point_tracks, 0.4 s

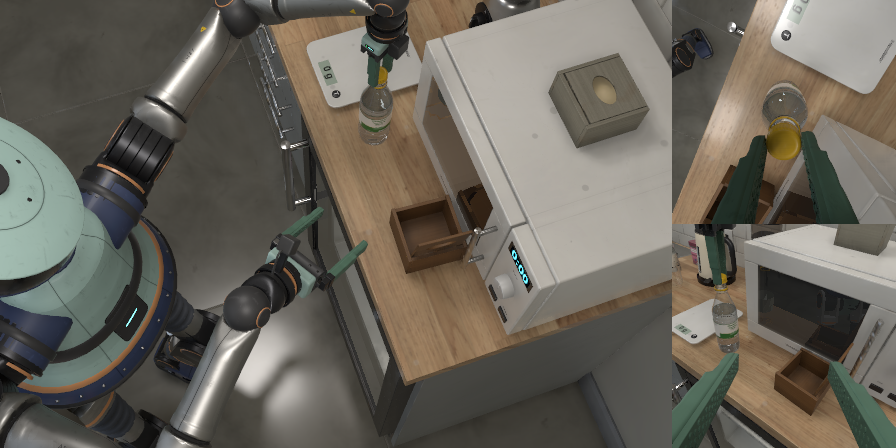R 4 12 1409, 58 -49 66, 77 59 -24, 80. L 80 -274 1592, -1 38 93, 64 -71 30, 31. Camera 2507, 1 -38 -92
0: (291.8, 269.2, 1.331)
1: (313.5, 212.1, 1.422)
2: (361.6, 248.9, 1.397)
10: (383.6, 33.6, 1.481)
11: (387.8, 62.8, 1.599)
12: (370.5, 81.2, 1.584)

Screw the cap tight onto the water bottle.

0: (291.9, 269.3, 1.331)
1: (313.6, 212.2, 1.422)
2: (361.7, 249.0, 1.398)
10: (383.4, 34.6, 1.484)
11: (382.6, 69.1, 1.598)
12: (375.7, 76.4, 1.592)
